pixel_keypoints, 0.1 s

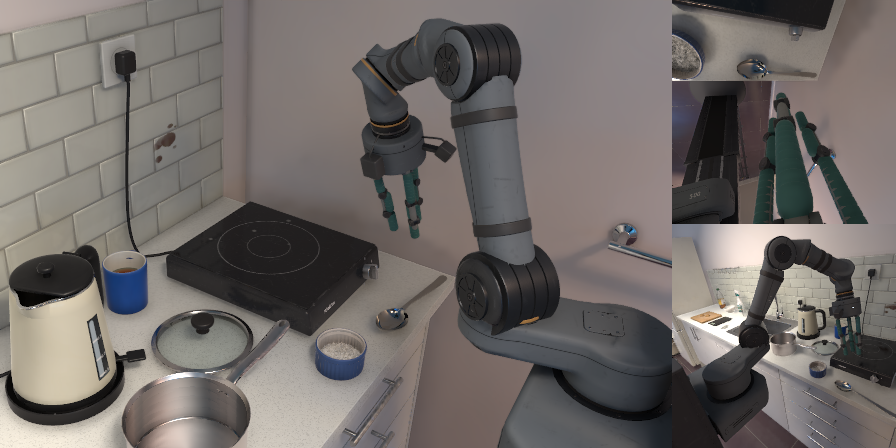R 129 -3 1299, 20 77 61, -34 -53 78, 38. Base. Camera 842, 8 -87 -49

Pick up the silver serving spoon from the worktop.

R571428529579524522570502520
